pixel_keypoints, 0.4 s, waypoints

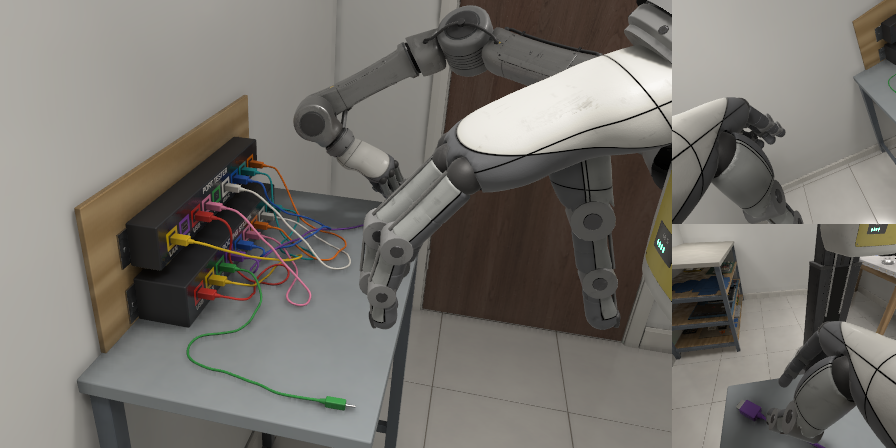R 117 -77 1278, 34 54 77, 76 32 -56, 16, tips 15 28 134, 16 73 136, 7 47 80, -11 43 71. L 91 40 343, -3 89 46, 100 7 -6, 104, tips 9 10 133, 25 -112 135, 6 -113 135, -11 -113 131. Base. Camera 585, 4 -89 -46

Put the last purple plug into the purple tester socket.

R538403533552452525561459526t501500500i500500500m500500500r500500500 L692293501 B500500500
